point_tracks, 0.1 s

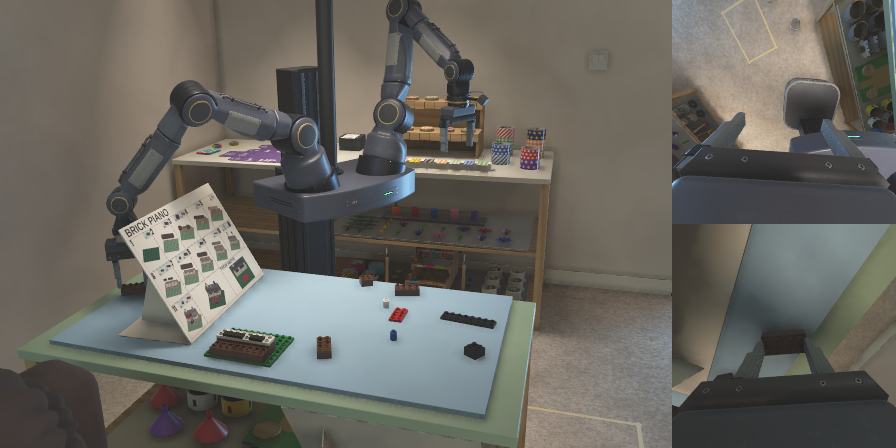R -541 154 1738, 3 95 31, -97 10 -23, 57. L 373 -243 2011, 3 95 31, -76 22 -61, 110. Base. Camera 719, -3 -95 -31
0: (126.3, 238.2, 1.701)
1: (146.8, 279.0, 1.746)
2: (116.9, 282.4, 1.729)
10: (457.2, 104.9, 1.973)
11: (442.1, 147.2, 1.971)
12: (469.4, 141.0, 2.050)
base: (0.000, 0.000, 0.000)

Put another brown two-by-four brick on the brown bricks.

0: (124.2, 222.4, 1.688)
1: (142.7, 264.3, 1.731)
2: (117.2, 266.9, 1.718)
10: (457.4, 104.9, 1.973)
11: (442.2, 147.2, 1.971)
12: (469.5, 141.0, 2.050)
